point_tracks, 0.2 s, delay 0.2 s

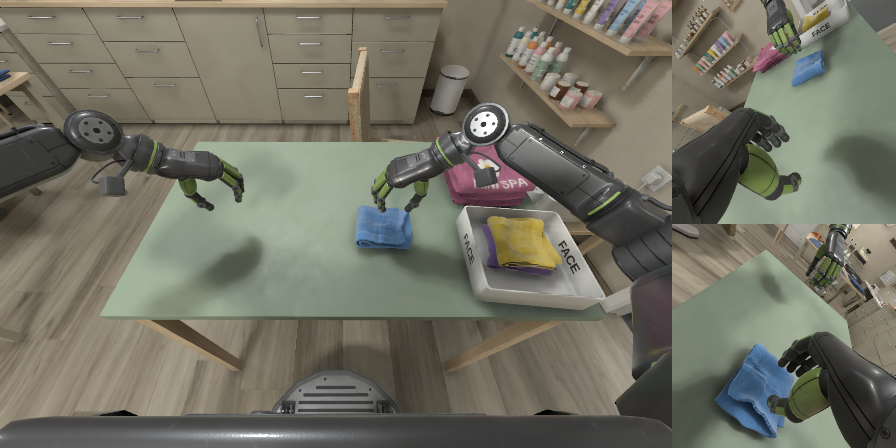R 133 -39 567, -6 61 79, -100 -7 -2, 42, tips 15 19 124, 21 75 125, 4 76 125, -13 75 122, -27 77 110. L -245 -51 555, 13 57 81, -92 37 -11, 46, tips 15 -17 124, 21 -77 125, 4 -78 126, -13 -78 122, -28 -80 109. Base. Head 0 52. Camera 523, 0 -62 -79
0: (411.0, 161.8, 0.472)
1: (408.8, 206.3, 0.567)
2: (381.2, 204.2, 0.566)
3: (0.015, 0.019, 0.124)
4: (0.021, 0.075, 0.125)
5: (0.004, 0.076, 0.125)
6: (-0.013, 0.075, 0.122)
7: (-0.027, 0.077, 0.110)
10: (189.2, 156.5, 0.457)
11: (207.1, 205.2, 0.551)
12: (236.7, 194.3, 0.558)
13: (0.015, -0.017, 0.124)
14: (0.021, -0.077, 0.125)
15: (0.004, -0.078, 0.126)
16: (-0.013, -0.078, 0.122)
17: (-0.028, -0.080, 0.109)
base: (0.000, 0.000, 0.000)
head: (-0.001, 0.906)

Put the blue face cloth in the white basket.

0: (384.7, 163.2, 0.478)
1: (395.2, 206.3, 0.568)
2: (366.8, 206.4, 0.575)
4: (0.021, 0.076, 0.125)
6: (-0.013, 0.076, 0.122)
7: (-0.027, 0.078, 0.110)
10: (189.1, 156.5, 0.457)
11: (207.0, 205.2, 0.551)
12: (236.6, 194.2, 0.558)
13: (0.015, -0.016, 0.124)
15: (0.004, -0.078, 0.125)
17: (-0.027, -0.080, 0.109)
